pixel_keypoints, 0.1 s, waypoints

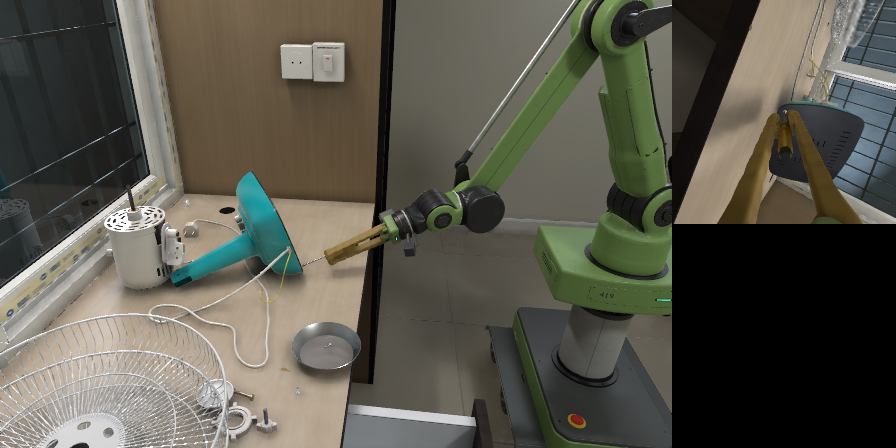R -7 73 1077, -91 41 1, -23 -50 -84, 10. Camera 606, 0 -89 -46

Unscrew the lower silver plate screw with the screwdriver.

R543514500497549496495543504
